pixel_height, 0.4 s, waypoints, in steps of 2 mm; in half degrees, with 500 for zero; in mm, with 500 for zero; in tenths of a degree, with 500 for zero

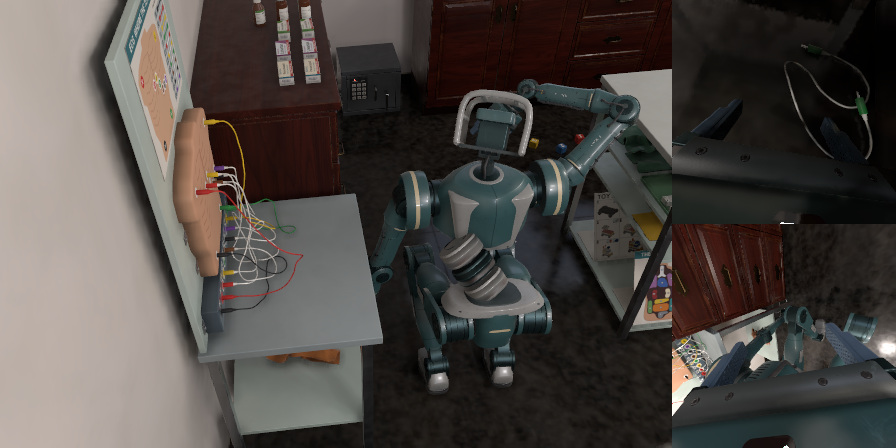R 462 1221 1743, -59 80 -10, 77 59 24, 110. L -118 1987 1396, -65 74 -18, -14 11 98, 110. Base. Camera 2028, -3 68 73, 100 4 0

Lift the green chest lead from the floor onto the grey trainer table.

R484135404 L327354020499500499500 B500500500
